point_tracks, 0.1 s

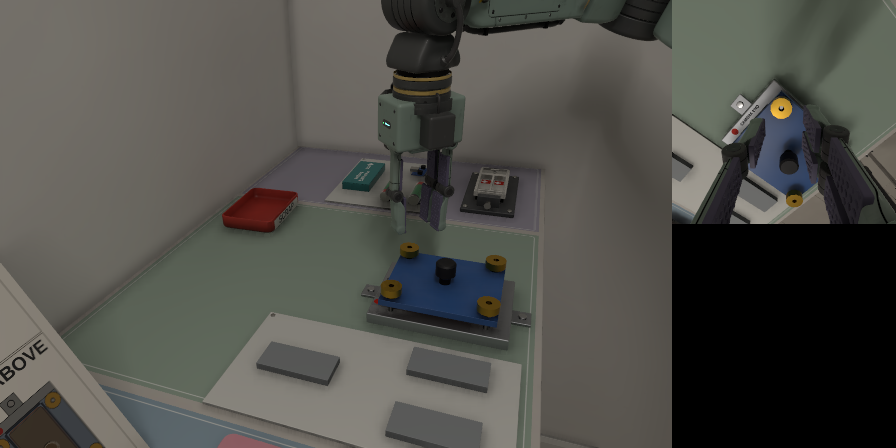R 99 -12 635, 3 89 46, 93 -20 32, 35. Camera 1204, -3 -89 -46
0: (419.3, 118.2, 0.579)
1: (395.2, 217.6, 0.626)
2: (434.3, 209.0, 0.643)

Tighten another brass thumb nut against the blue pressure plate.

0: (456.3, 121.1, 0.567)
1: (435.9, 226.1, 0.605)
2: (460.1, 210.0, 0.640)
